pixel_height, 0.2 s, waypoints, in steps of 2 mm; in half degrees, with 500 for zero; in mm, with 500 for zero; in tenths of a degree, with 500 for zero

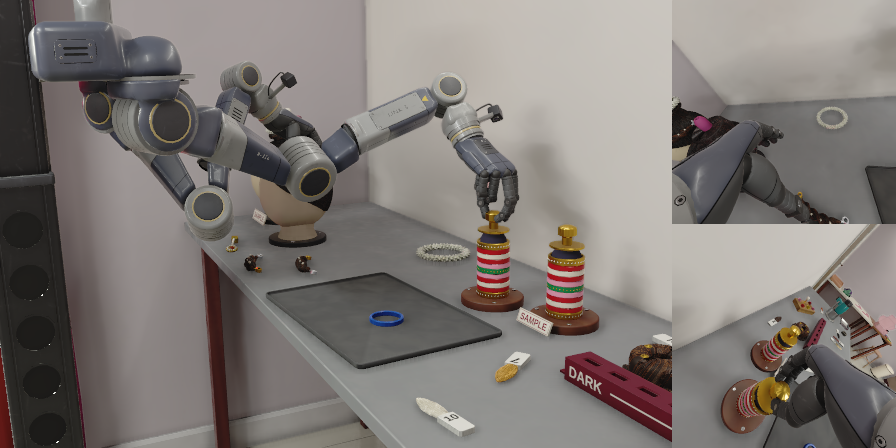R 279 281 1276, 0 100 0, 56 0 -83, 22, tips 15 26 124, 24 62 125, 6 63 125, -10 42 56, -22 42 51. L -64 228 1577, 27 94 -20, -60 0 -80, 96, tips 15 12 123, 21 -106 124, 4 -106 125, -13 -107 122, -28 -104 102. Base. Camera 1209, -1 22 97, 100 3 0

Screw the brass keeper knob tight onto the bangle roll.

R494212464500520500485t501508498i499496498m500495498r500500500l501499501 L309164491500500500500 B500500500
